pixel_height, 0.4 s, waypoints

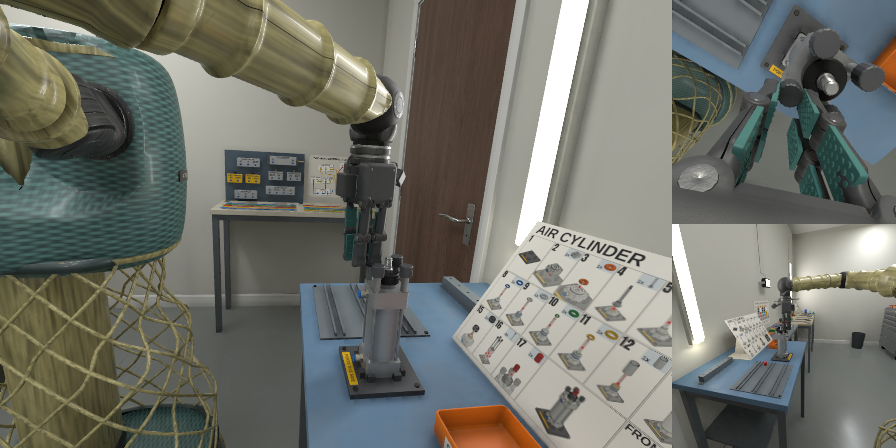R 53 158 490, 0 100 0, 41 0 -91, 20. Base. Camera 376, 1 22 97, 100 -6 0

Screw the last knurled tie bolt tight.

R361248219500592500492 B500500500
